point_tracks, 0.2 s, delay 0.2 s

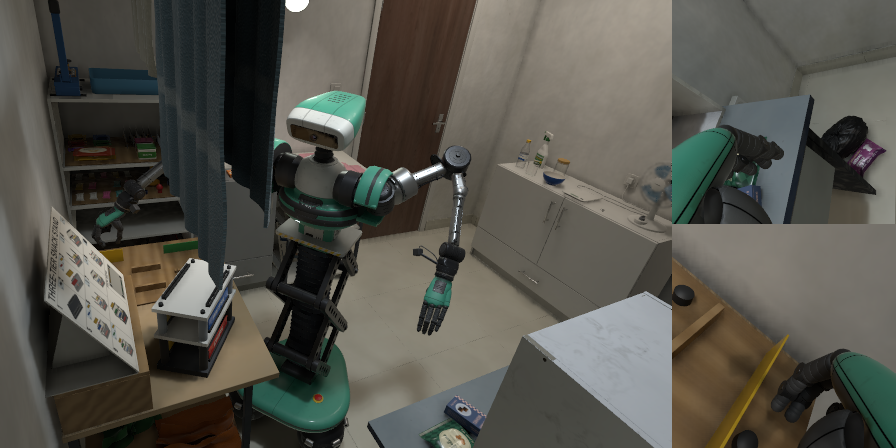R -851 67 1619, -13 87 47, -84 16 -52, 34, tips 15 22 125, 23 72 125, 6 71 125, -10 40 66, -21 39 60. L 284 295 1361, -11 85 51, 40 -43 81, 96, tips 15 12 123, 21 -106 124, 4 -106 125, -13 -107 122, -28 -104 102. Base. Camera 1014, 13 -87 -47
0: (105.3, 212.5, 1.562)
1: (117.2, 239.4, 1.633)
2: (101.1, 241.9, 1.605)
3: (0.015, 0.022, 0.125)
4: (0.023, 0.072, 0.125)
5: (0.006, 0.071, 0.125)
6: (-0.010, 0.040, 0.066)
7: (-0.021, 0.039, 0.060)
10: (433.5, 286.8, 1.300)
11: (428.9, 305.5, 1.408)
12: (420.3, 327.7, 1.314)
13: (0.015, 0.012, 0.123)
14: (0.021, -0.106, 0.124)
15: (0.004, -0.106, 0.125)
16: (-0.013, -0.107, 0.122)
17: (-0.028, -0.104, 0.102)
base: (0.000, 0.000, 0.000)

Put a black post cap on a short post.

0: (106.6, 224.7, 1.584)
1: (117.0, 250.8, 1.653)
2: (103.8, 253.1, 1.629)
3: (0.015, 0.028, 0.125)
4: (0.023, 0.068, 0.125)
5: (0.006, 0.066, 0.125)
10: (433.5, 286.9, 1.299)
11: (428.9, 305.6, 1.408)
12: (420.3, 327.8, 1.314)
